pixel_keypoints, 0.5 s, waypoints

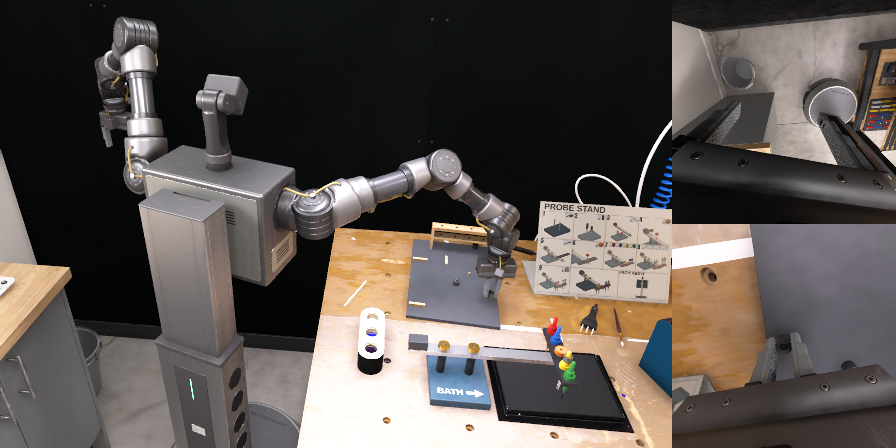R 485 215 1690, -3 86 52, -100 -2 -1, 19. L -731 -267 1850, -2 86 51, 92 22 -32, 110. Base. Camera 1083, 2 -86 -51

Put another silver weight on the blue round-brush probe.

R697559378694611383683611383 L281332500 B500500500
